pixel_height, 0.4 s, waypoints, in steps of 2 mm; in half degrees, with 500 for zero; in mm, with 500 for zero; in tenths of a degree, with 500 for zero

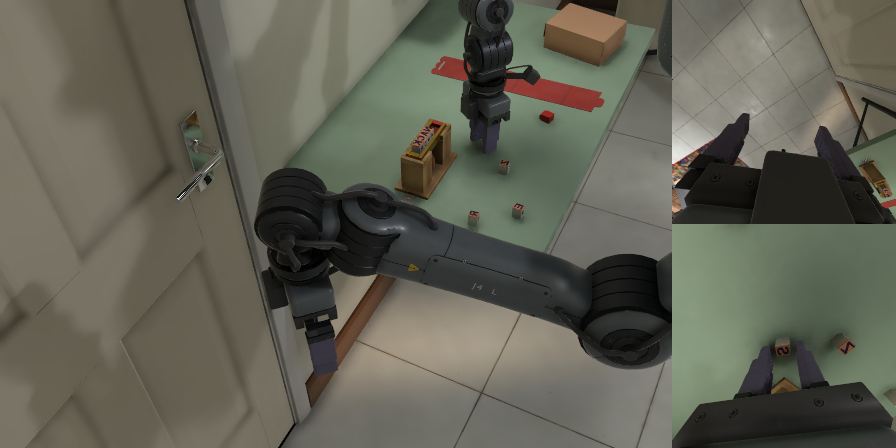R 201 981 1156, 0 100 0, 40 0 -92, 34. L -96 752 552, 0 100 0, -26 0 96, 94. Base. Camera 1806, -7 72 70, 100 9 0

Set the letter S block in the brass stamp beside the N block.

R482139413500500500466 B500500500
